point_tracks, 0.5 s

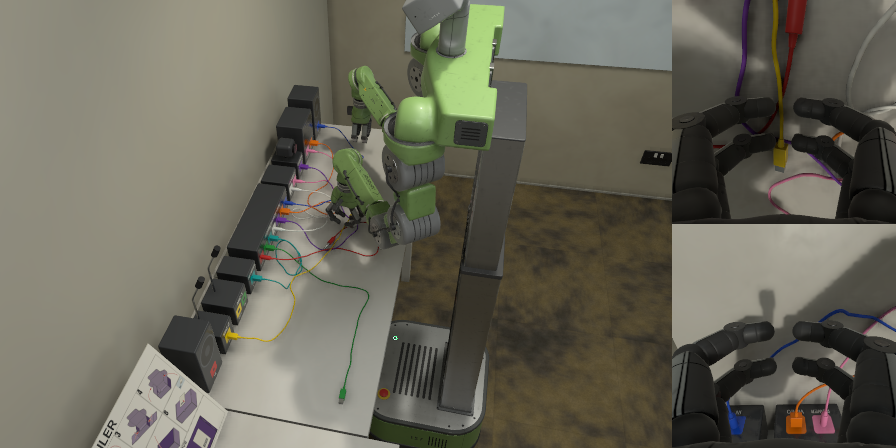R 97 -322 2228, 4 71 70, -23 69 -69, 14, tips 19 -15 131, 18 15 131, -18 15 131, -18 -15 131. L 30 -7 1984, -2 73 68, -89 -33 32, 14, tips 19 15 131, 18 -15 130, -18 -15 131, -18 15 131. Base. Camera 2249, -4 -72 -70
0: (360.7, 110.4, 2.145)
1: (361.8, 134.8, 2.240)
2: (360.0, 140.1, 2.217)
3: (0.019, -0.015, 0.131)
4: (0.018, 0.015, 0.131)
5: (-0.018, 0.015, 0.131)
6: (-0.018, -0.015, 0.131)
10: (345.2, 193.4, 1.902)
11: (339.5, 219.2, 1.989)
12: (348.5, 222.5, 1.978)
13: (0.019, 0.015, 0.131)
14: (0.018, -0.015, 0.130)
15: (-0.018, -0.015, 0.131)
16: (-0.018, 0.015, 0.131)
base: (0.000, 0.000, 0.000)

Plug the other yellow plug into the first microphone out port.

0: (360.7, 110.4, 2.144)
1: (361.8, 134.7, 2.240)
2: (360.0, 140.1, 2.216)
3: (0.019, -0.015, 0.130)
4: (0.018, 0.015, 0.130)
5: (-0.018, 0.015, 0.130)
6: (-0.018, -0.015, 0.130)
10: (350.4, 195.8, 1.923)
11: (342.2, 220.0, 2.012)
12: (351.1, 223.8, 2.003)
14: (0.018, -0.015, 0.131)
15: (-0.018, -0.016, 0.131)
